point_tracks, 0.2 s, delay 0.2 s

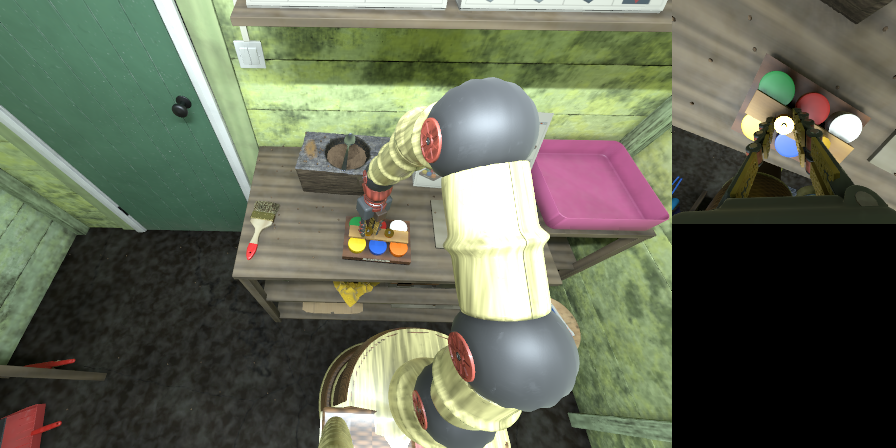R 108 18 958, -1 51 86, 89 -39 24, 29. Base. Head 2 60. Camera 1718, 0 -50 -86
0: (371.7, 208.8, 0.855)
1: (361.0, 231.5, 0.952)
2: (373.8, 225.7, 0.964)
base: (0.000, 0.000, 0.000)
head: (0.031, 1.040)

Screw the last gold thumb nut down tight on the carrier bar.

0: (373.6, 205.1, 0.841)
1: (363.3, 228.1, 0.940)
2: (374.8, 223.0, 0.950)
